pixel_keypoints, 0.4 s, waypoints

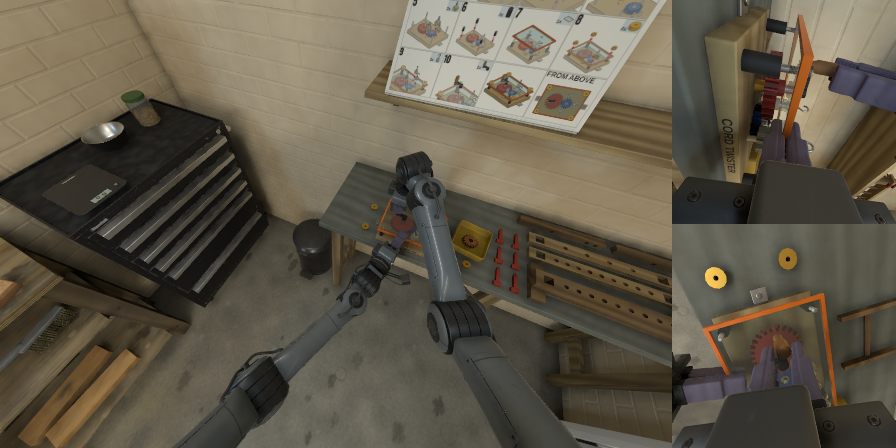R 211 -57 750, 9 39 92, 46 -83 31, 18. L 223 43 753, 65 -64 41, -1 -55 -83, 6. Base. Head 0 56. Camera 707, 0 -56 -83

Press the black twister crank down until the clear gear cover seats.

R571437476561477478566459482 L545556507565517512564520501 B500500500
